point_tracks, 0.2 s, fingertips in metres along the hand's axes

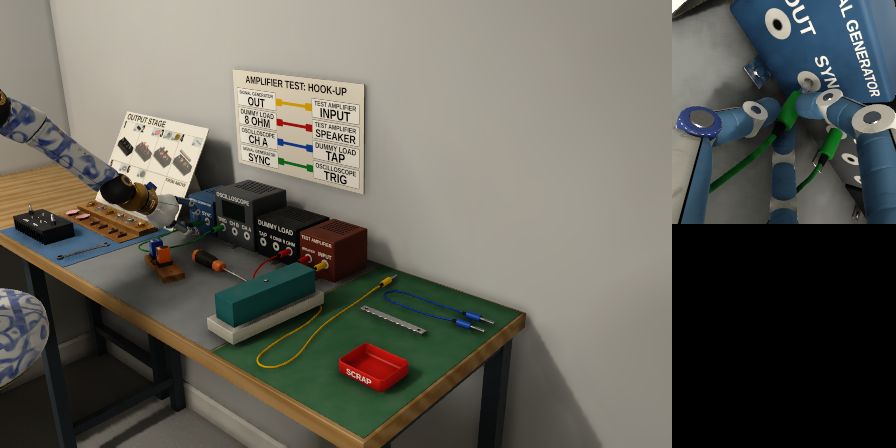R -379 2 1677, 54 34 77, 84 -26 -47, 12, tips 0 -11 145, 16 9 146, -10 6 145. Base. Camera 631, -1 -94 -35
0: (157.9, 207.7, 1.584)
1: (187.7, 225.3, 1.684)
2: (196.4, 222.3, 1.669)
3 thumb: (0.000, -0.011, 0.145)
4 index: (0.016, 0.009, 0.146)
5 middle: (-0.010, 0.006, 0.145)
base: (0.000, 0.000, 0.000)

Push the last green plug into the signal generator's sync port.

0: (159.6, 208.0, 1.588)
1: (190.7, 225.2, 1.685)
2: (196.2, 223.2, 1.676)
3 thumb: (0.000, 0.002, 0.137)
4 index: (-0.004, -0.004, 0.134)
5 middle: (0.008, -0.005, 0.133)
